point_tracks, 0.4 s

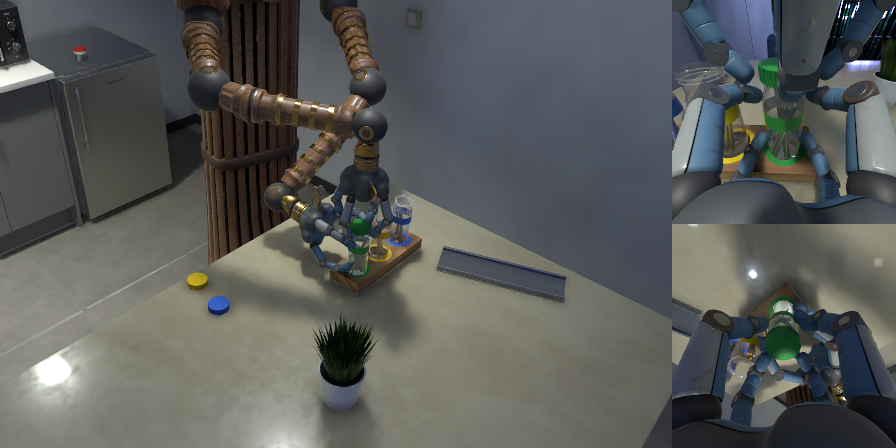R 62 3 1612, -6 81 58, -83 -37 43, 66, tips 0 -43 179, 43 0 179, 0 43 179, -43 0 179. L 54 64 1662, 77 50 -41, -34 -23 -91, 87, tips 0 55 179, 53 0 179, 0 -52 178, -53 0 178. Base. Camera 1123, 6 -81 -58
0: (363.0, 184.7, 1.542)
1: (373.4, 230.6, 1.593)
2: (345.0, 218.2, 1.630)
3: (0.000, -0.043, 0.179)
4: (0.043, 0.000, 0.179)
5: (0.000, 0.043, 0.179)
6: (-0.043, 0.000, 0.179)
10: (321.2, 224.8, 1.711)
11: (349.1, 243.3, 1.613)
12: (361.7, 251.3, 1.711)
13: (0.000, 0.055, 0.179)
14: (0.053, 0.000, 0.179)
15: (0.000, -0.052, 0.178)
16: (-0.053, 0.000, 0.178)
base: (0.000, 0.000, 0.000)

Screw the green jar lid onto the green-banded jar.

0: (363.2, 184.6, 1.542)
1: (370.2, 229.1, 1.598)
2: (348.4, 219.5, 1.627)
3: (0.000, -0.031, 0.179)
4: (0.032, 0.000, 0.179)
5: (0.000, 0.031, 0.179)
6: (-0.031, 0.000, 0.179)
10: (321.2, 224.8, 1.711)
11: (349.7, 243.7, 1.617)
12: (361.3, 251.0, 1.707)
13: (0.000, 0.043, 0.179)
14: (0.043, 0.000, 0.179)
15: (0.000, -0.053, 0.178)
16: (-0.042, 0.000, 0.179)
